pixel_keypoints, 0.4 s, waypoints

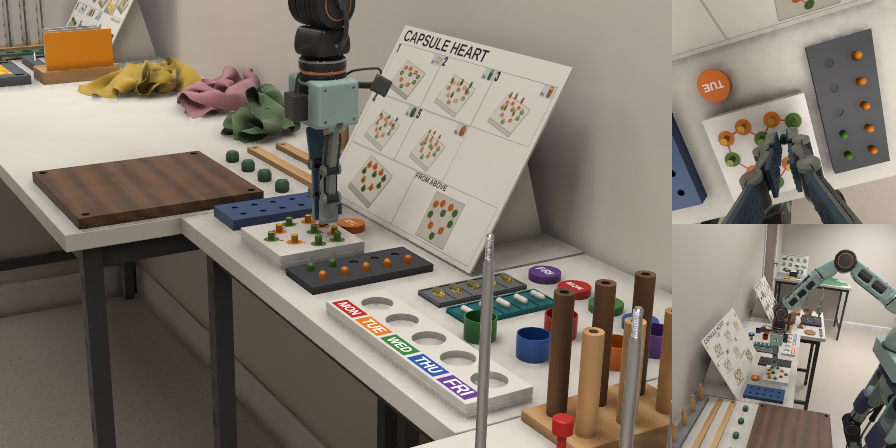R -16 -23 1544, 1 95 31, 46 27 -84, 9. Base. Camera 535, 0 -95 -32

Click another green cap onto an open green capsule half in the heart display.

R476345517473466514480471519 B500500500
